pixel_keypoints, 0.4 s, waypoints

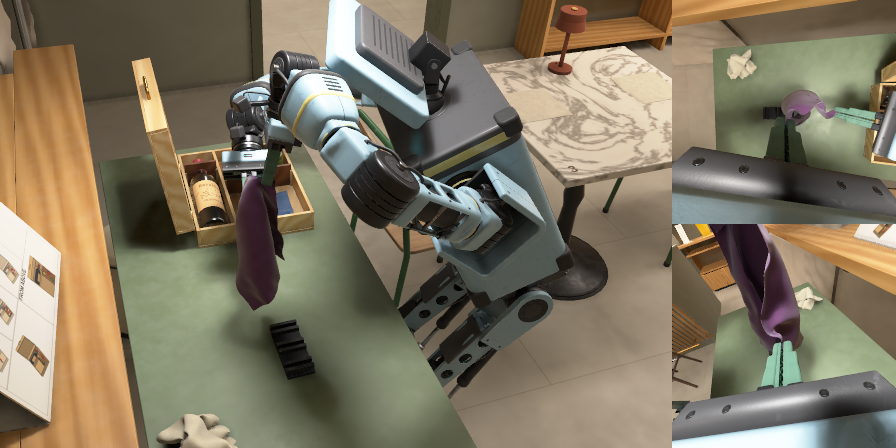R -181 -39 1561, 9 92 -38, -99 6 -11, 2. L -130 -88 1403, -27 89 36, -13 -40 91, 2. Base. Camera 1192, 3 -78 -62

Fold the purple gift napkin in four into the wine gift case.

R415375496423454511415455511 L454359505438439512434447508
